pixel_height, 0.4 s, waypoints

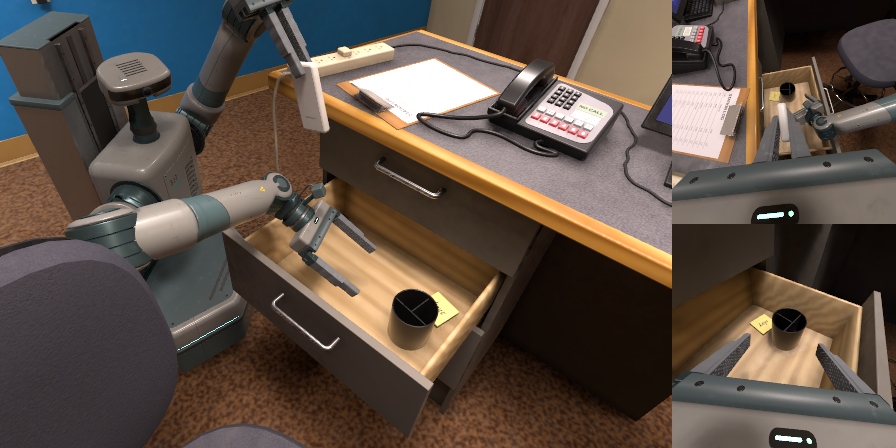R 91 740 626, 77 58 -27, -33 0 -94, 122. L -46 365 803, 49 78 -39, -65 4 -76, 15. Camera 908, 3 69 72, 100 -5 0

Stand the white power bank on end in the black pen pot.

R408313075500500500500 L302067543500500500485
